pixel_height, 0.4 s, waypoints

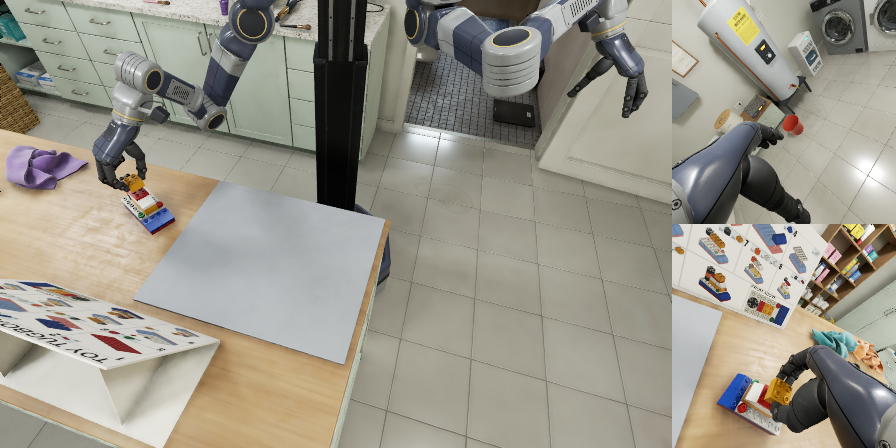R -452 584 619, 0 100 0, -67 0 -74, 26, tips 14 26 124, 23 66 125, 6 67 125, -10 44 55, -22 41 51. L 603 440 748, 0 100 0, -76 1 65, 96, tips 15 12 123, 21 -106 124, 4 -106 125, -13 -107 122, -28 -104 102. Base. Camera 702, 2 76 65, 100 -2 0

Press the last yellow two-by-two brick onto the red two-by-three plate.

R131180116500500500485t502523493i498488497m500489496r500499500l500500500 L599101261 B500500500
